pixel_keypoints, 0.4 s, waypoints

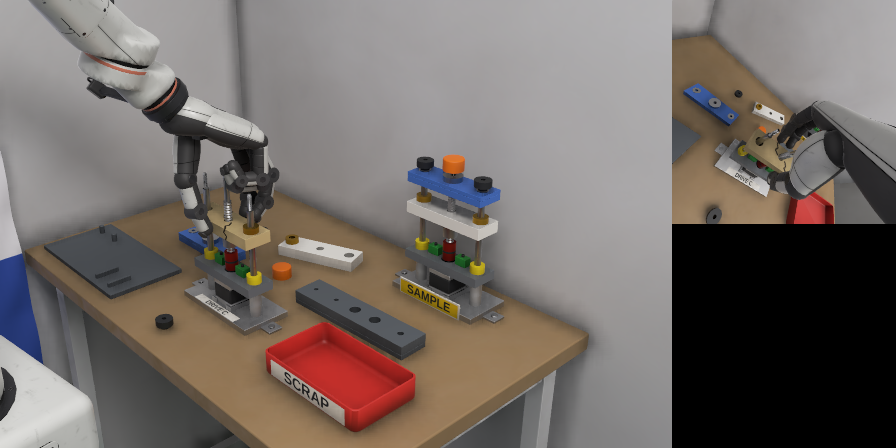R -158 -13 1210, 10 94 32, 74 -29 60, 58, tips 21 27 177, 34 106 178, 9 106 178, -14 57 94, -30 55 85. Base. Camera 651, -1 -91 -42

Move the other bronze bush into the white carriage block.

R379366500376494506407478494t500512500i500487500m500487500r500500500l500500500 B500500500
